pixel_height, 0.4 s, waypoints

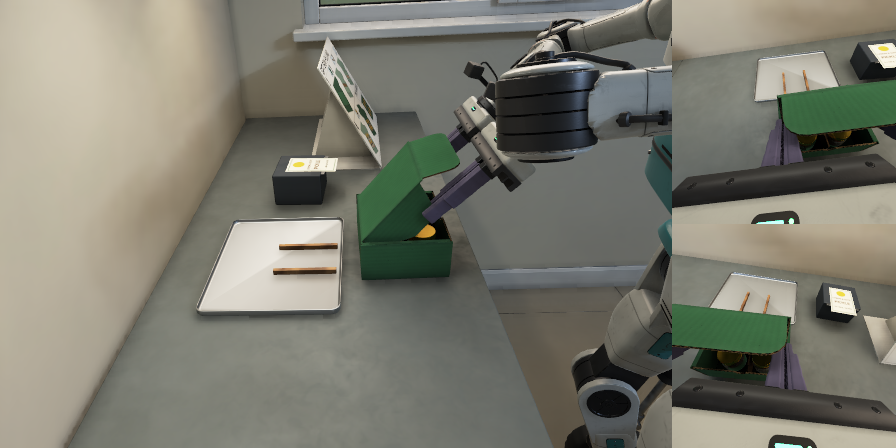R 143 398 856, -73 69 1, 3 2 100, 2. L 140 396 694, -72 69 1, 0 -1 100, 2. Base. Camera 523, -2 51 86, 100 5 0

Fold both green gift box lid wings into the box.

R418172125501500498498 L431212126500500499514 B500500500
